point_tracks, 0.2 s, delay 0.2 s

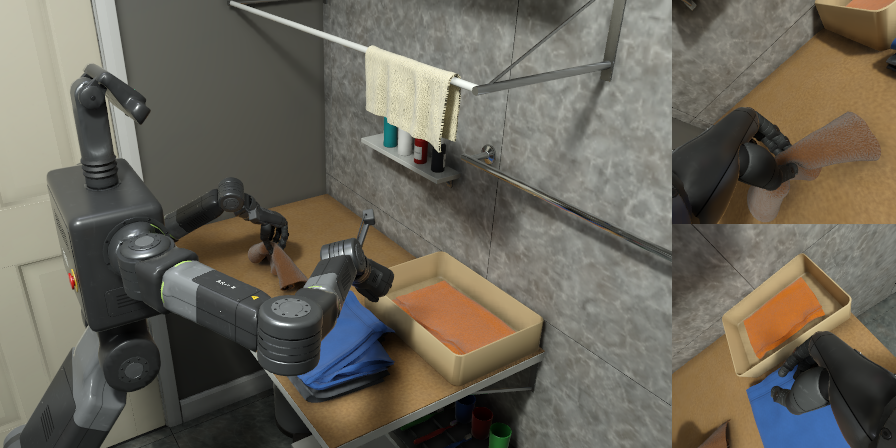R 70 113 1453, -21 7 97, 88 44 16, 6, tips 15 32 125, 15 61 125, 7 44 75, -10 41 66, -21 39 60. L -168 68 1839, 6 87 49, -86 29 -42, 11, tips 15 -30 125, 21 -57 126, 4 -56 127, -13 -49 122, -28 -49 109. Base. Camera 1806, -1 -89 -46
0: (381.4, 273.4, 1.336)
1: (361.2, 270.8, 1.451)
2: (371.3, 275.7, 1.455)
3: (0.015, 0.032, 0.125)
4: (0.015, 0.061, 0.125)
5: (0.007, 0.044, 0.075)
6: (-0.010, 0.041, 0.066)
7: (-0.021, 0.039, 0.060)
10: (271.2, 209.7, 1.780)
11: (270.7, 248.6, 1.832)
12: (280.5, 245.3, 1.845)
13: (0.015, -0.030, 0.125)
14: (0.021, -0.057, 0.126)
15: (0.004, -0.056, 0.127)
16: (-0.013, -0.049, 0.122)
17: (-0.028, -0.049, 0.109)
base: (0.000, 0.000, 0.000)

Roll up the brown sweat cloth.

0: (381.4, 273.4, 1.336)
1: (361.2, 270.8, 1.450)
2: (371.3, 275.7, 1.455)
3: (0.014, 0.031, 0.124)
4: (0.015, 0.062, 0.125)
10: (271.5, 210.7, 1.781)
11: (272.7, 249.0, 1.836)
12: (279.0, 246.8, 1.844)
13: (0.015, -0.043, 0.122)
14: (0.020, -0.049, 0.124)
15: (0.005, -0.051, 0.124)
17: (-0.027, -0.050, 0.109)
